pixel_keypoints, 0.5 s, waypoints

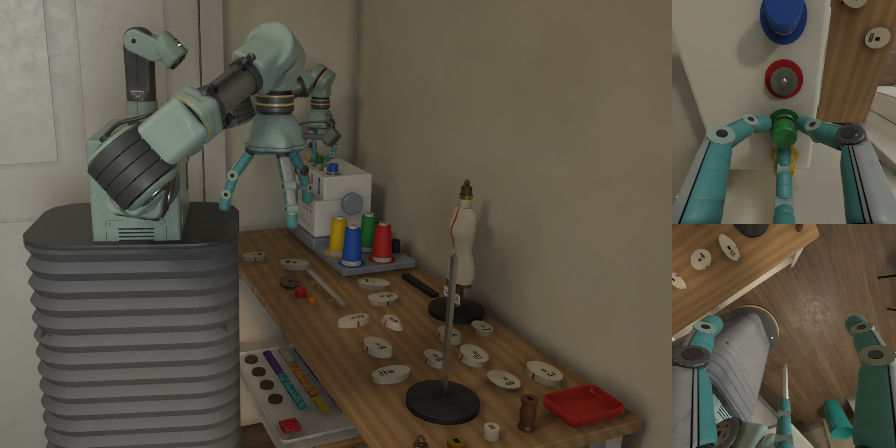R -98 -29 1102, -2 96 29, -60 22 -77, 142, tips 0 -82 147, 71 41 147, -71 41 147. L -52 -212 2152, -3 96 29, -61 21 -77, 34, tips 0 25 147, 22 -12 147, -22 -13 147. Base. Camera 696, 3 -96 -29

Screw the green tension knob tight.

R438360500t500500500i500500500m500500500 L483341501479399505486397496t500493500i495503500m505503500 B500500500
